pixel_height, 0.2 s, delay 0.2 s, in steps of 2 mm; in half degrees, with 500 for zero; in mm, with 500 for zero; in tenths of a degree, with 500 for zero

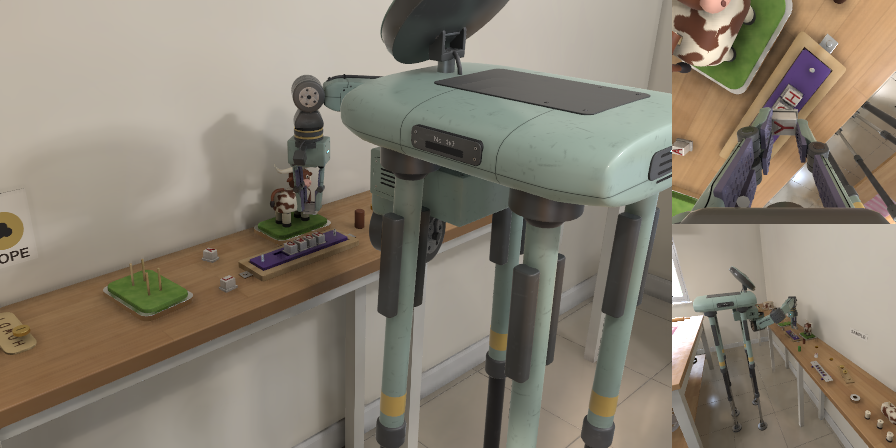R -60 570 1449, 0 100 0, 97 0 -24, 24. Base. Camera 1554, 0 40 92, 100 0 0

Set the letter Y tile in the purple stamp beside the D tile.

R309200492500500500494 B500547500
